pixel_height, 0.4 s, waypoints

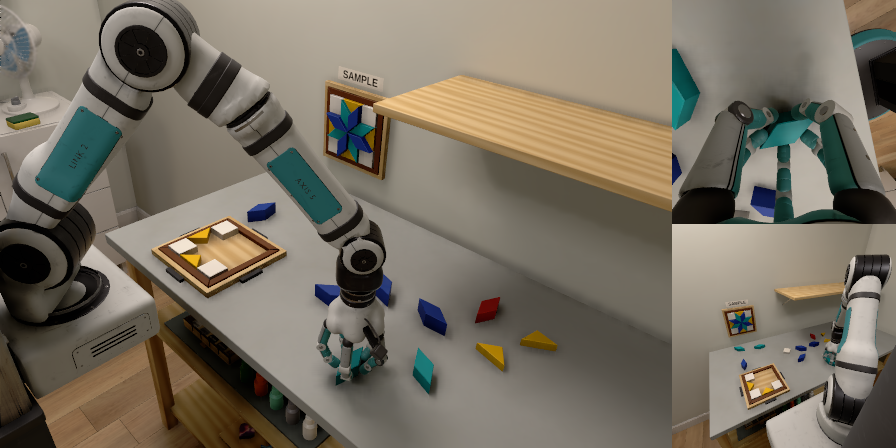R 58 691 649, 0 100 0, -82 0 57, 41, tips 0 -25 147, 27 -9 147, 17 24 147, -18 24 147, -28 -10 147. Base. Camera 722, 2 52 85, 100 -4 0

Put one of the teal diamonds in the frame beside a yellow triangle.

R352360030500500500495t500508500i501501500m500500499r500500499l500501500
